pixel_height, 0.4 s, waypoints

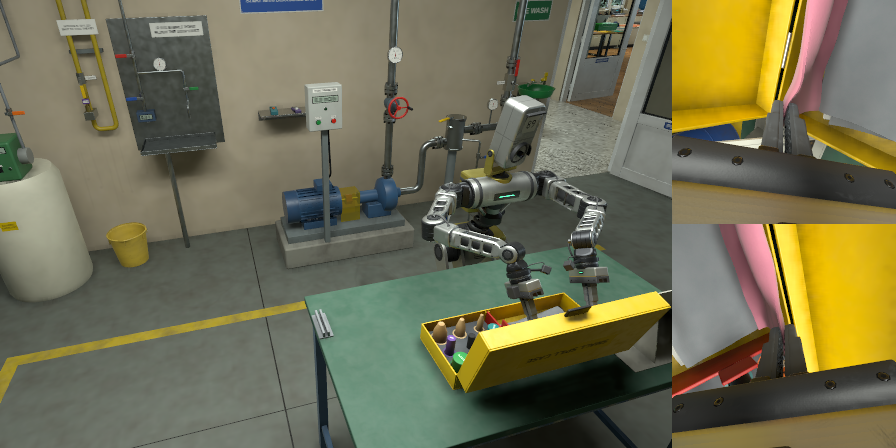R 576 892 987, 26 81 -53, 22 -58 -78, 4. L 782 893 1045, 6 81 -59, -22 58 78, 4. Base. Camera 1037, -1 49 87, 100 2 0

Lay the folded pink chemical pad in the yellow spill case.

R515321082515500504497 L572309081515500504497
